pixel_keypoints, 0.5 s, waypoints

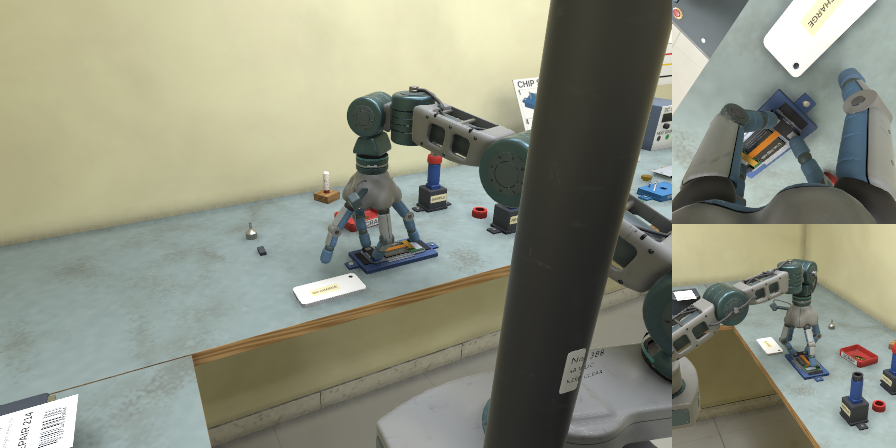R 71 44 919, 3 91 42, -40 -38 84, 30, tips 0 -25 156, 98 0 155, 0 24 156, -98 0 155. Base. Camera 465, -3 -91 -42

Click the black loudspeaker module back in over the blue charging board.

R535447500544544486526519514t500486501i526500484m500516501r476500485 B500500500
